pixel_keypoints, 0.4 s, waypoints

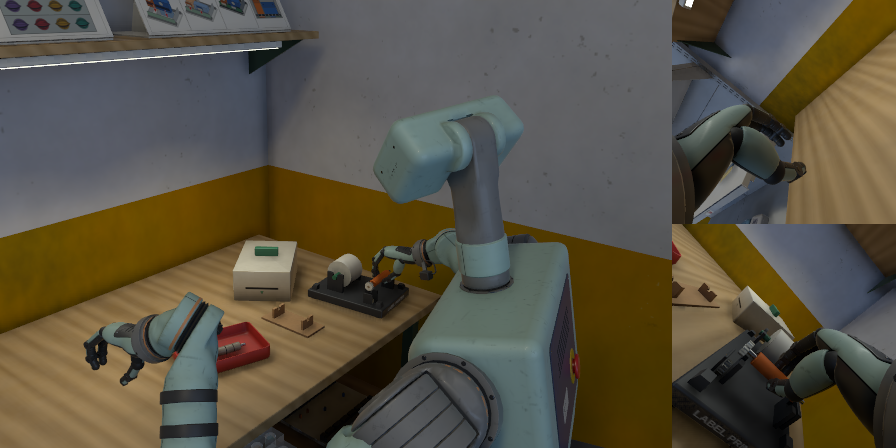R 107 126 1477, -41 74 53, -75 -61 27, 13, tips 12 26 104, 17 51 105, 3 51 105. L -333 217 914, -40 79 47, 82 53 -19, 34, tips 13 -16 104, 18 -62 105, 4 -63 105. Base. Camera 1502, 1 -94 -35

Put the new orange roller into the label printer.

R566529501546586502540578500t501517494i500489496m501493497 L297629500292733499263699500t500500500i500500500m500501499 B500500500
